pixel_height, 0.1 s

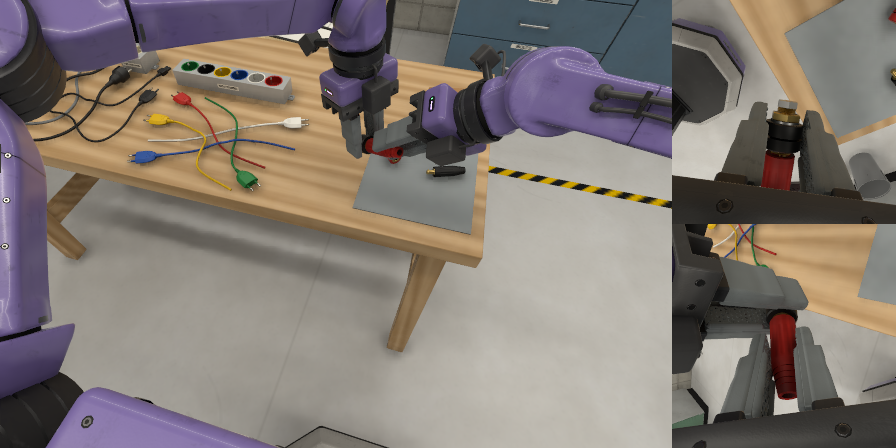R 75 360 396, -63 67 38, 76 63 15, 20. L 43 387 432, 12 99 -5, 81 -6 58, 27. Camera 576, 0 81 58, 100 0 0

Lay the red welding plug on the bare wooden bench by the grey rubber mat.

R389143218502498496480 L363141189500500500473
